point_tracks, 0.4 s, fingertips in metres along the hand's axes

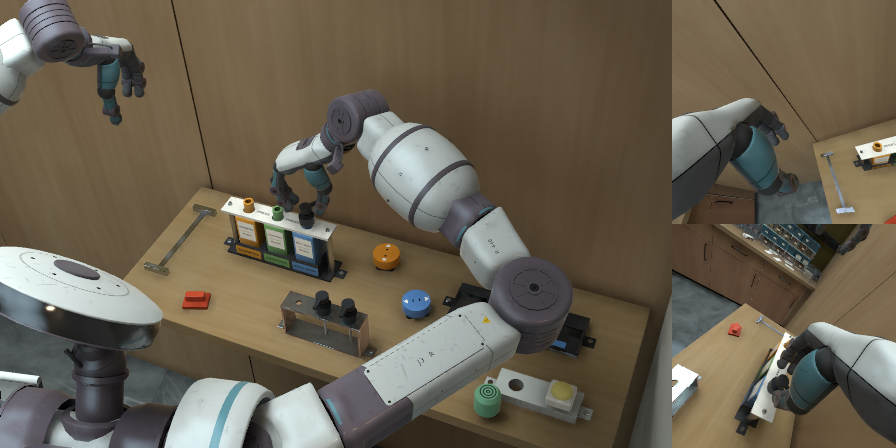R -60 -39 1695, 7 73 68, -90 -25 35, 39, tips 21 28 153, 34 88 154, 9 88 154. L -392 -227 1634, 7 73 68, -20 68 -70, 64, tips 21 -16 153, 34 -100 155, 9 -100 155. Camera 1301, -7 -73 -68
0: (297.5, 153.6, 1.613)
1: (317.2, 206.3, 1.685)
2: (289.9, 199.0, 1.706)
3 thumb: (0.021, 0.028, 0.153)
4 index: (0.034, 0.088, 0.154)
5 middle: (0.009, 0.088, 0.154)
10: (107.0, 44.0, 1.552)
11: (114.5, 113.7, 1.604)
12: (131.2, 87.1, 1.664)
13 thumb: (0.021, -0.016, 0.153)
14 index: (0.034, -0.100, 0.155)
15 middle: (0.009, -0.100, 0.155)

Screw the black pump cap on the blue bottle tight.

0: (297.9, 156.1, 1.618)
1: (317.3, 208.6, 1.689)
2: (290.4, 201.3, 1.710)
3 thumb: (0.021, 0.030, 0.153)
4 index: (0.034, 0.086, 0.154)
5 middle: (0.009, 0.086, 0.154)
10: (107.0, 44.0, 1.551)
11: (114.5, 113.8, 1.604)
12: (131.2, 87.0, 1.663)
13 thumb: (0.021, -0.015, 0.153)
